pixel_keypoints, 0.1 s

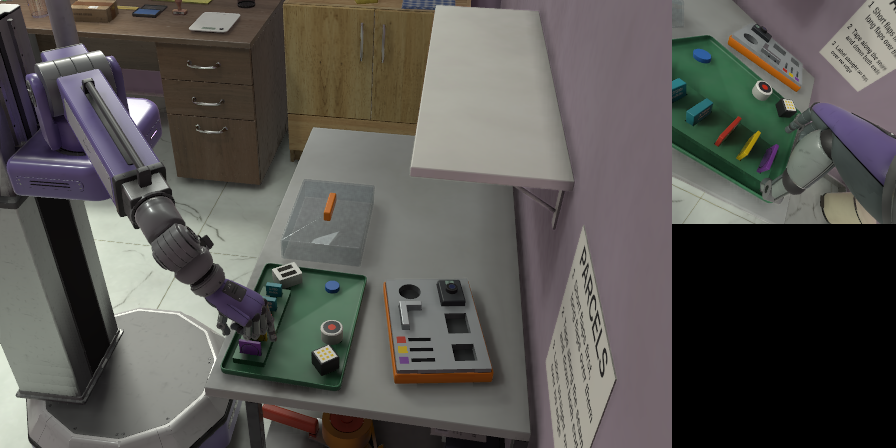R -164 207 1275, 0 80 60, 98 12 -16, 49, tips 15 2 122, 15 94 121, 6 37 87, -8 32 78, -18 32 70. Base. Camera 997, 0 -80 -59

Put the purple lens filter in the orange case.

R408591500398658500430664501t500504500i500501500m500500500r500500500l500500500
